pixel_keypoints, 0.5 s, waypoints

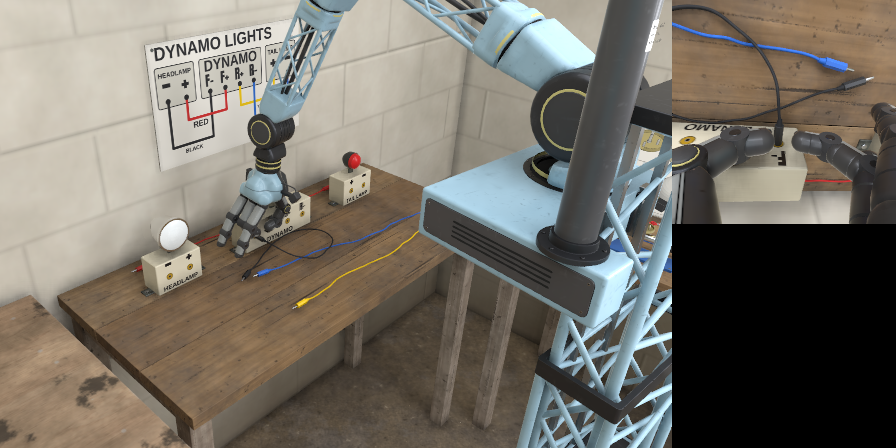R -184 22 1517, -14 86 49, -64 30 -71, 16, tips 0 -22 156, 30 101 174, 0 18 159, -30 103 173. Base. Camera 1692, 3 -87 -50

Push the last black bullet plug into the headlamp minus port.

R416443458415504463413518450t500494501i500523484m500507501r500521485 B500500500
